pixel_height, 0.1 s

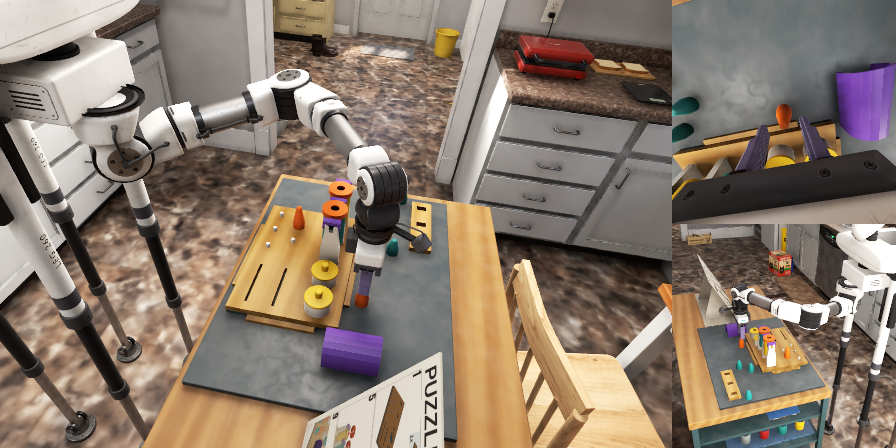R 97 586 518, 0 100 0, -18 0 -98, 42. Base. Camera 672, 4 66 75, 100 -7 0

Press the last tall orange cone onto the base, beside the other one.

R364285065 B500500500
